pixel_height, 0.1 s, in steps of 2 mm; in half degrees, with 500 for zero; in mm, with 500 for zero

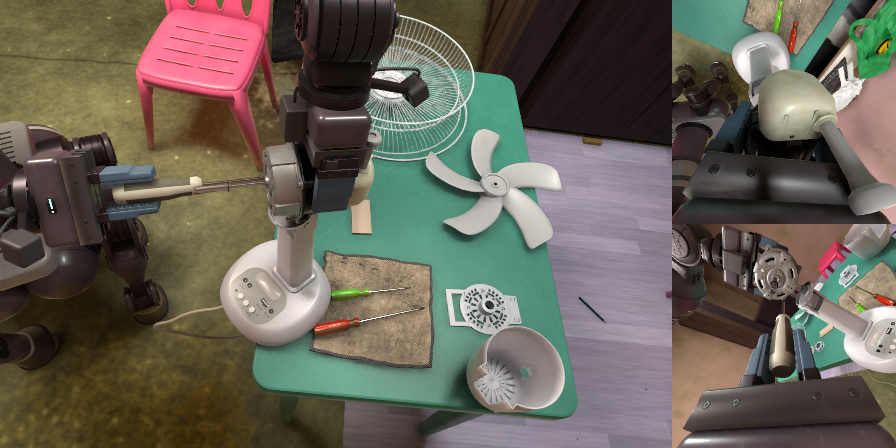R -172 420 282, 97 5 24, 12 76 -64, 25. L 23 393 297, -4 97 -24, 25 -22 -94, 74. Camera 1447, 9 86 51, 99 -10 0

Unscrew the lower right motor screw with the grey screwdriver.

R131190514500500500475 L319174528500500502491
